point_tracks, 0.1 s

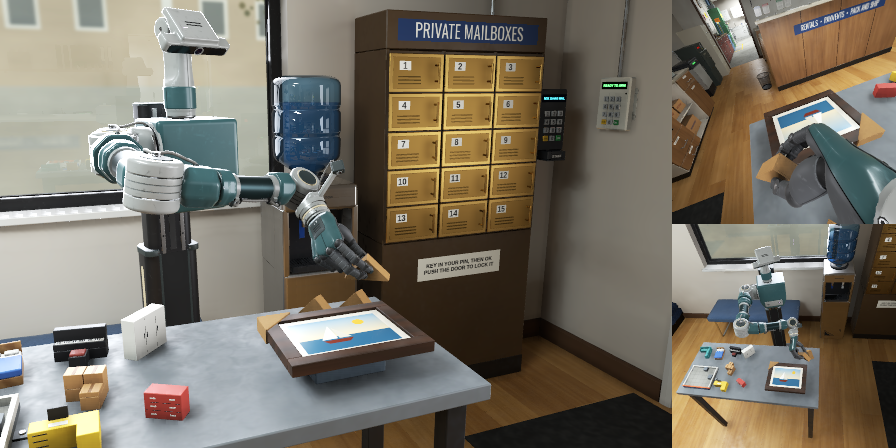R 58 84 1140, 74 66 13, -17 37 -91, 23, tips 15 27 124, 24 65 125, 6 64 125, -10 43 56, -22 42 50. Base. Camera 479, 0 -97 -23
0: (319.4, 225.4, 1.125)
1: (365.5, 260.8, 1.160)
2: (362.9, 270.1, 1.121)
3: (0.015, 0.027, 0.124)
4: (0.024, 0.065, 0.125)
5: (0.006, 0.064, 0.125)
6: (-0.010, 0.043, 0.056)
7: (-0.022, 0.042, 0.050)
base: (0.000, 0.000, 0.000)

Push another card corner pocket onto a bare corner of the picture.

0: (306.9, 228.3, 1.072)
1: (356.8, 262.2, 1.109)
2: (354.6, 270.7, 1.086)
3: (0.016, 0.038, 0.122)
4: (0.023, 0.060, 0.124)
5: (0.006, 0.058, 0.123)
7: (-0.021, 0.042, 0.050)
